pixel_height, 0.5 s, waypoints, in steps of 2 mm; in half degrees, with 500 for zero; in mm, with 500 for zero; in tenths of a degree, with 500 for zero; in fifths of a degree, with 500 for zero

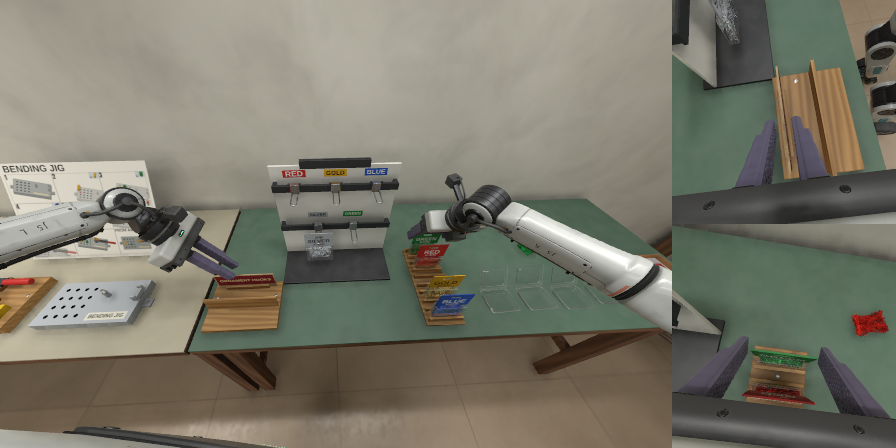R 275 493 456, -2 86 51, 100 0 5, 93. L -275 495 332, 52 86 2, 5 0 -100, 22. Base. Head 7 45. Camera 1358, 0 70 71, 100 0 0

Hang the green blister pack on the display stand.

R426236427499499500485 L229269432500500500500 B500500500
